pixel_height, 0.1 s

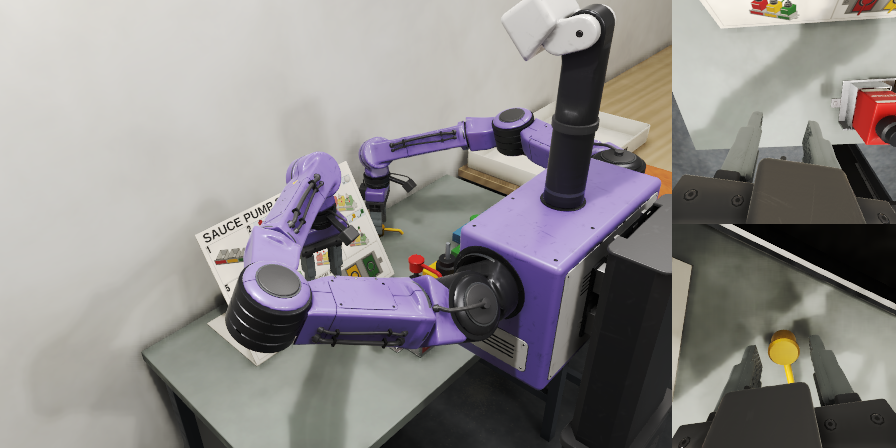R 56 896 1377, 0 100 0, 23 0 97, 50. L -71 703 915, 0 100 0, 87 0 49, 43. Base. Camera 925, -4 54 84, 100 7 0

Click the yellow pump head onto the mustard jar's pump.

R378228011500500500500 L322273221 B500500500
